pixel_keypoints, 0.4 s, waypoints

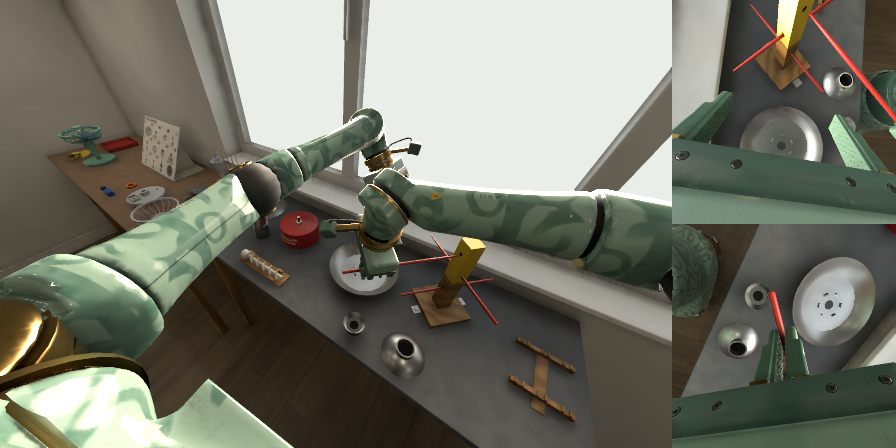R 62 97 479, -7 62 78, -17 -78 60, 5. L 163 -34 565, 45 85 28, -64 52 -56, 110. Base. Camera 1394, 0 -76 -65

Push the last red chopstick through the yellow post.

R596507540575561537572550528 L545413500 B500500500
